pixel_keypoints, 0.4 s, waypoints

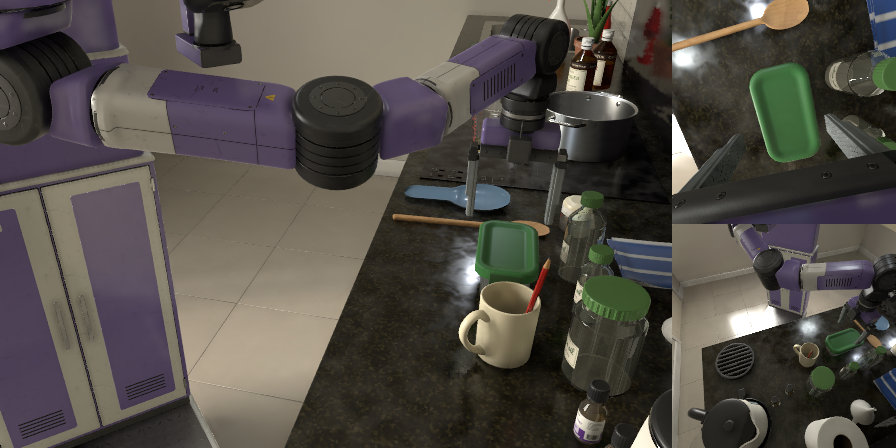R 275 -21 989, 1 87 49, 97 11 -23, 110. Camera 1507, -1 -87 -49

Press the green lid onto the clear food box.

R667335473614439475702452473
